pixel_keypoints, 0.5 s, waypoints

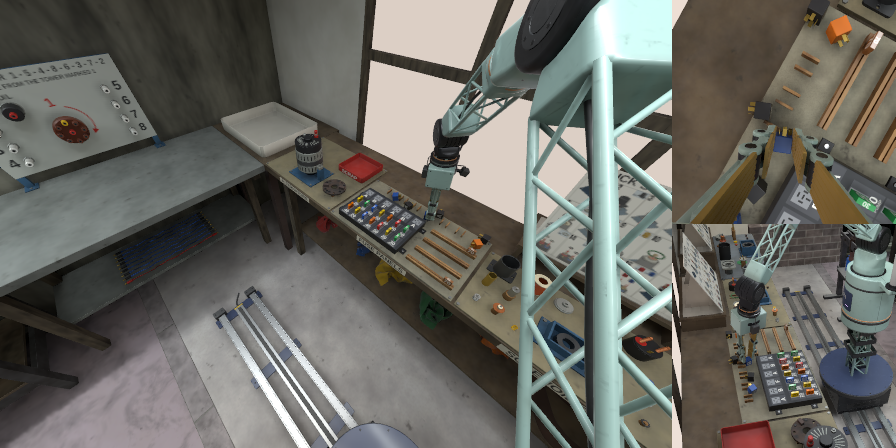R 392 -49 953, 12 68 72, -42 69 -59, 26. Base. Camera 710, 0 -67 -74

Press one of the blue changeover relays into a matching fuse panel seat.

R598435460592469458592474472 B500500500
